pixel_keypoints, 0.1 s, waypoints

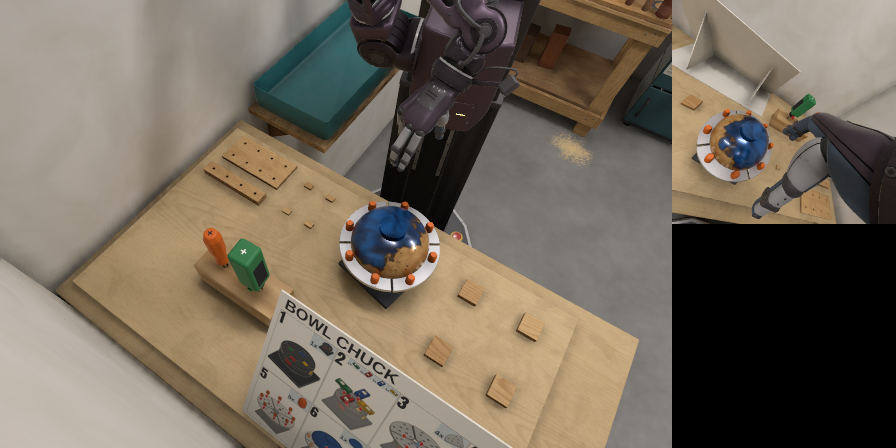R 142 -128 741, -1 52 86, -76 55 -34, 81, tips 13 -11 103, 20 89 104, 5 90 105, -8 34 55, -18 33 49. Base. Camera 854, 2 -51 -86

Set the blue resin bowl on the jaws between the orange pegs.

R596307502602365502562409502t500500500i500500500m500500500r500500500l500500501 B500500500
